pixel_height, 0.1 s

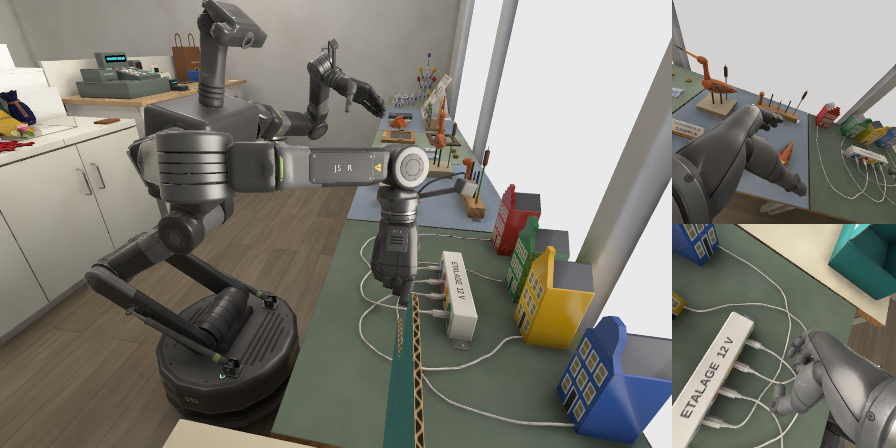R 136 389 485, 22 91 36, -24 41 -88, 29, tips 16 17 107, 16 78 108, 7 44 74, -10 40 65, -22 40 59. L 92 173 1050, 19 59 -79, -96 -5 -26, 96, tips 15 12 123, 21 -106 124, 4 -106 125, -13 -107 122, -28 -104 102. Base. Camera 456, 0 48 88, 100 -1 0

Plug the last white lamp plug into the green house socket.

R388264089497503495499t500500500i500500500m500500500r500500501l501500501 L365108283 B500500500
